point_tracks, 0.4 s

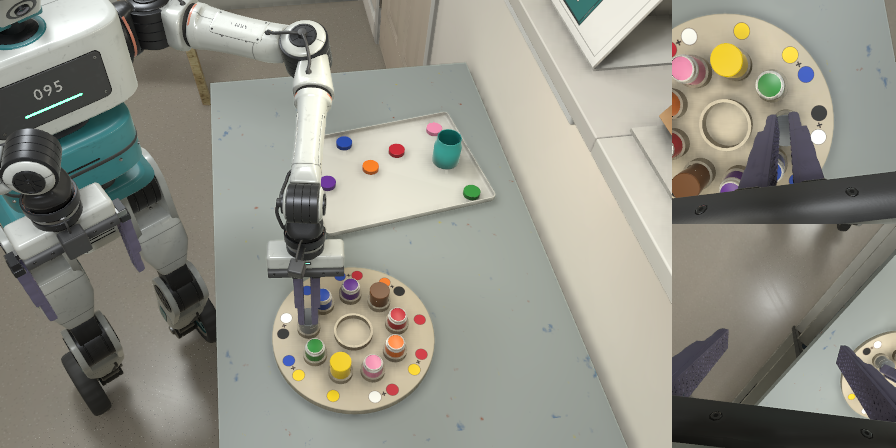R -356 90 967, -1 63 78, 79 -48 39, 128. L -51 169 1206, 0 78 63, -100 2 -3, 13. Camera 1123, 1 -63 -78
0: (67.7, 234.1, 0.874)
1: (44.8, 310.9, 0.938)
2: (138.5, 259.3, 0.996)
10: (305.2, 266.6, 1.131)
11: (298.2, 315.0, 1.205)
12: (316.0, 314.6, 1.206)

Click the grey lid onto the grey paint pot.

0: (67.7, 234.0, 0.874)
1: (44.8, 310.9, 0.938)
2: (138.5, 259.3, 0.996)
10: (305.4, 270.1, 1.140)
11: (298.5, 317.9, 1.215)
12: (316.2, 317.4, 1.216)
